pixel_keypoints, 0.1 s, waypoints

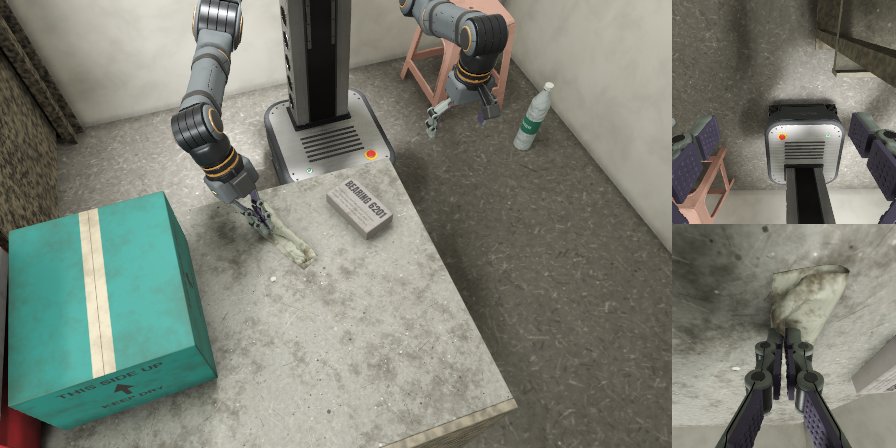R -137 0 930, 36 66 65, 69 -67 30, 2. L 256 -202 1043, -1 54 84, -95 27 -18, 106. Camera 1590, 1 -55 -84

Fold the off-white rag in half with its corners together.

R395430500424503500430495498 L631291501592367500645347501
